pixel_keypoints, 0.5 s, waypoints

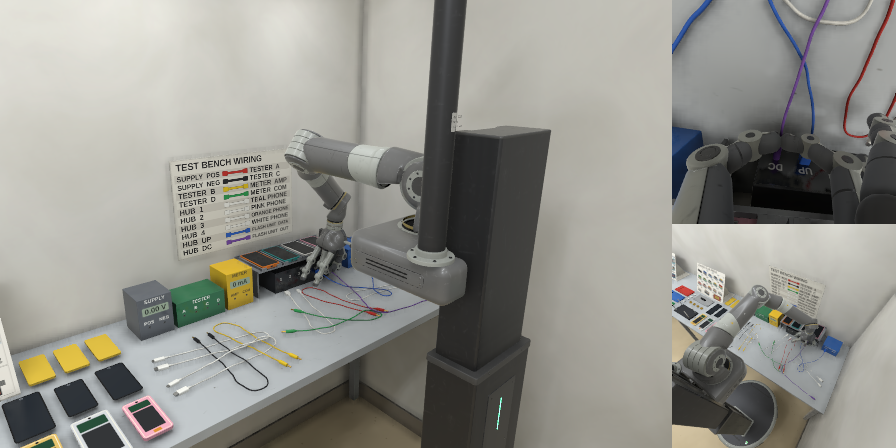R -22 176 1751, -10 93 36, -64 22 -74, 0, tips 0 -15 160, 30 111 167, 0 5 161, -30 111 167. Base. Camera 721, 1 -96 -30

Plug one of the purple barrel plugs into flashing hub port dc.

R491523506490565506486567506t500507496i500501500m500493496r500501499 B500500500
